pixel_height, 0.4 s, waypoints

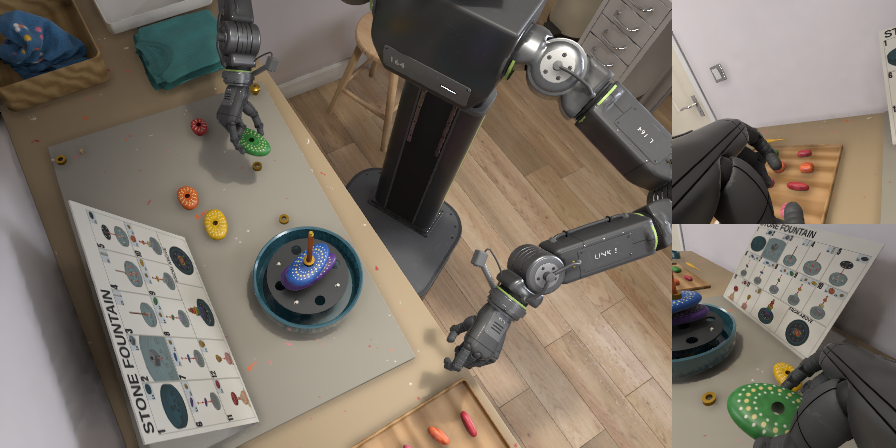R -114 918 692, 41 87 -29, -59 1 -81, 30, tips 13 12 105, 13 70 106, 5 38 53, -9 36 47, -18 35 43. L 249 875 236, -50 86 -14, 30 32 90, 20, tips 14 -17 91, 14 -62 91, 5 -36 62, -8 -34 55, -18 -33 50. Base. Camera 1068, 6 88 48, 100 -7 0

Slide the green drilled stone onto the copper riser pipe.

R277170235499493500485t502521496i502478497m500500500r500500500l501499501 L445351193500500500501t500500500i500501500m500500499r500500500l500500500 B500500500
